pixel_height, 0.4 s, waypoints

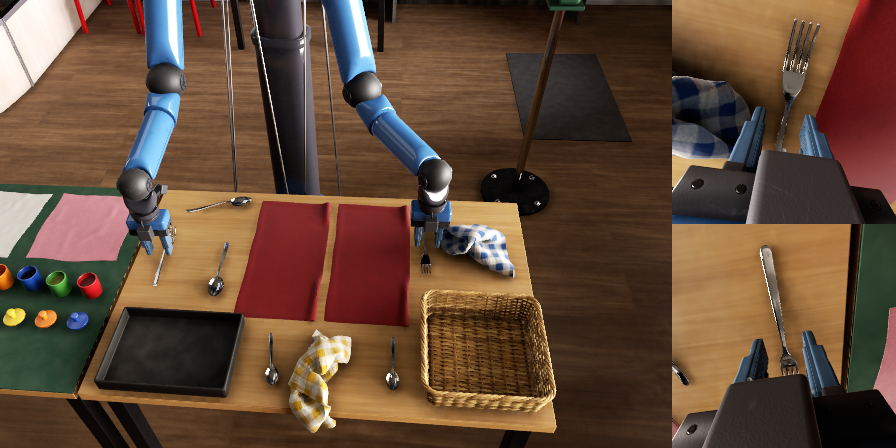R -495 1115 1011, 0 100 0, -100 0 5, 40. L 198 1115 1018, 0 100 1, -100 0 8, 39. Base. Camera 1156, -2 72 70, 100 3 0

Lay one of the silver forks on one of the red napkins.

R161252021500501500496 L425245021499500499496
